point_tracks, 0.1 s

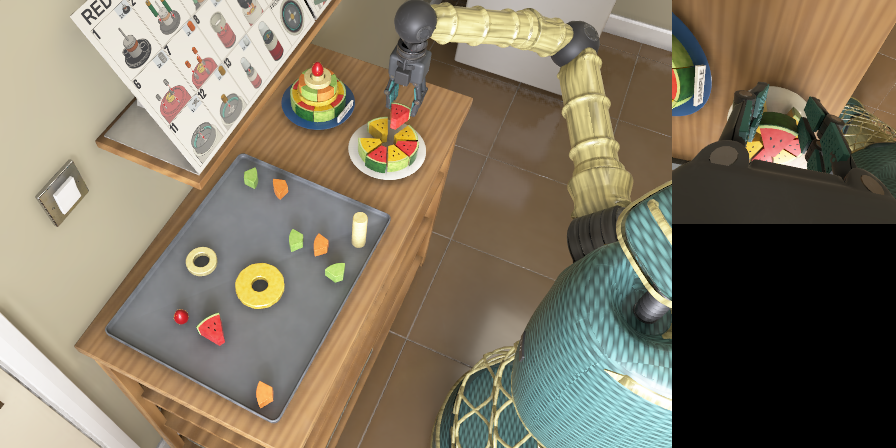R 163 -294 1480, 0 54 84, 90 36 -23, 49. Camera 2036, 1 -54 -84
0: (408.8, 61.1, 1.379)
1: (390.1, 94.9, 1.488)
2: (417.2, 104.1, 1.473)

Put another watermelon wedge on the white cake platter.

0: (409.1, 62.0, 1.385)
1: (390.8, 95.5, 1.494)
2: (417.1, 104.4, 1.478)
